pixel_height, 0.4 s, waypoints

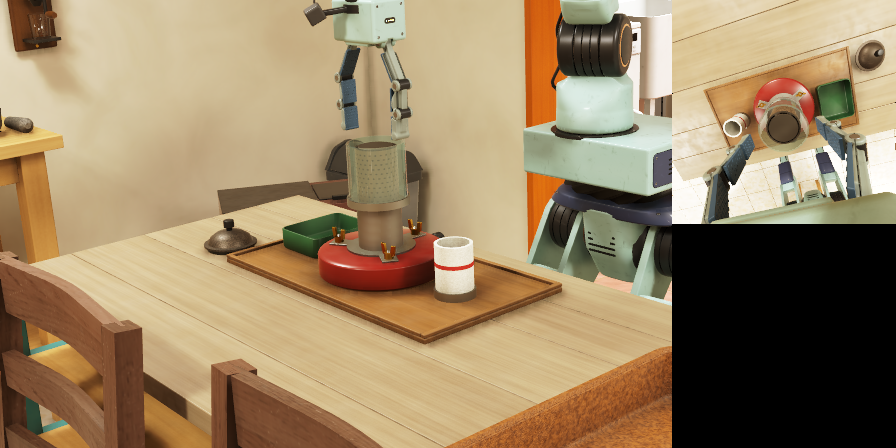R 35 314 1529, 0 100 0, -60 0 80, 104. Base. Camera 547, -2 29 96, 100 7 0

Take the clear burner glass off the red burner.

R374148197 B500500500
